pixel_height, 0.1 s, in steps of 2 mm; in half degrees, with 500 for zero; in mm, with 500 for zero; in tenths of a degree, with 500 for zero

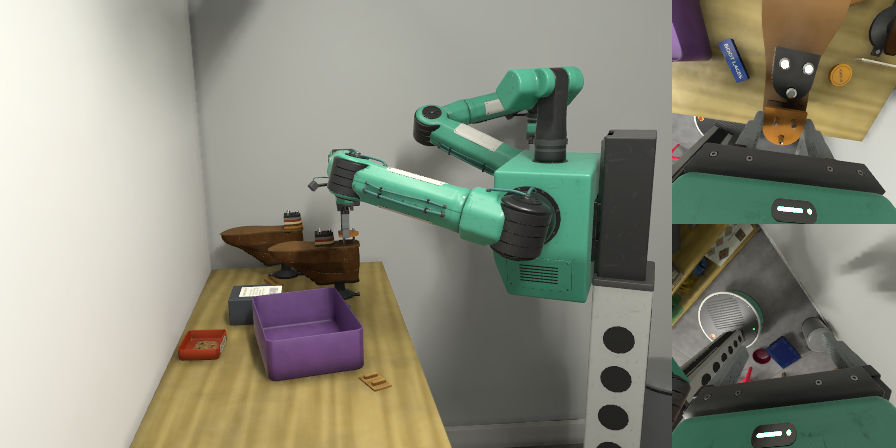R 624 328 2038, 0 100 0, 44 0 90, 110. L 10 487 1848, 0 100 0, -4 0 100, 57. Base. Camera 1469, -1 24 97, 100 4 0

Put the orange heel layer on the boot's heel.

R535160570500500500500 L344235483500500500490 B500500500
